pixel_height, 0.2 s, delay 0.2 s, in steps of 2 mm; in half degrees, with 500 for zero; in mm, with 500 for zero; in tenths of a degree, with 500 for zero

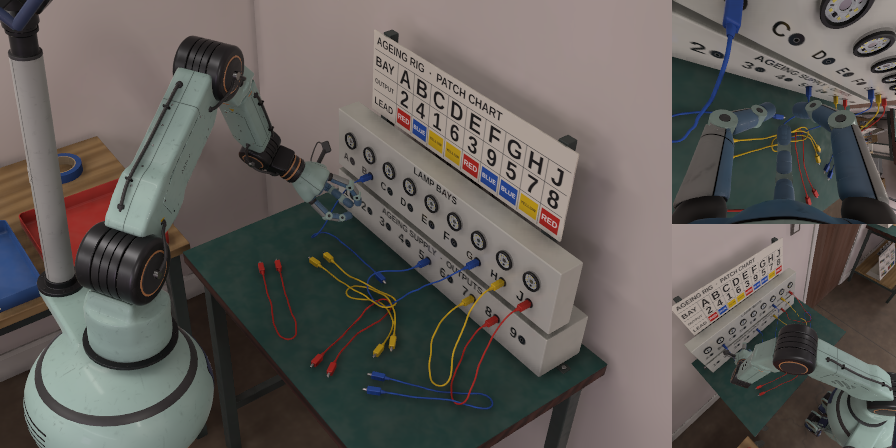R 28 1170 1524, 78 62 -2, 21 -29 -93, 24, tips 0 -20 146, 17 10 146, -17 10 147. Base. Camera 2090, 0 63 78, 100 0 0

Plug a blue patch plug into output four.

R361238425509556512501t500500500i499500500m500500500
